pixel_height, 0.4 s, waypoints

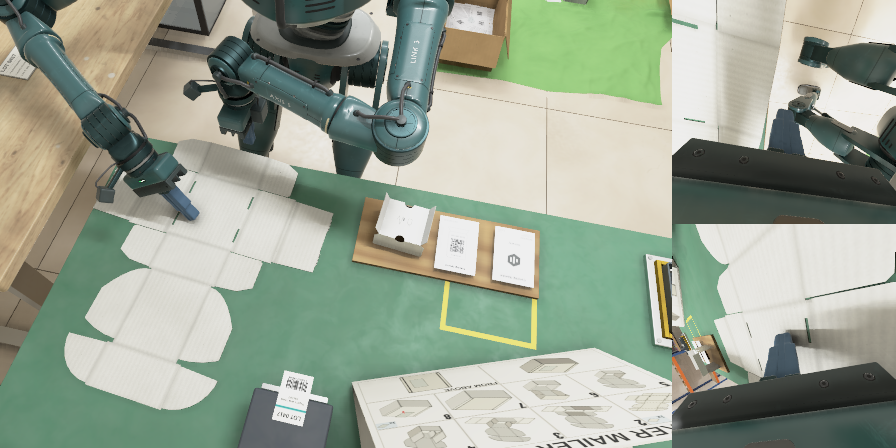R -251 813 463, 54 77 -34, -75 62 22, 0. L -153 793 629, 1 100 4, 28 -4 96, 0. Base. Camera 829, 3 88 48, 100 -3 0

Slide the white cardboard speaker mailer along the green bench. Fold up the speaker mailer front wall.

R191214009501500501501 L249143021500501500501
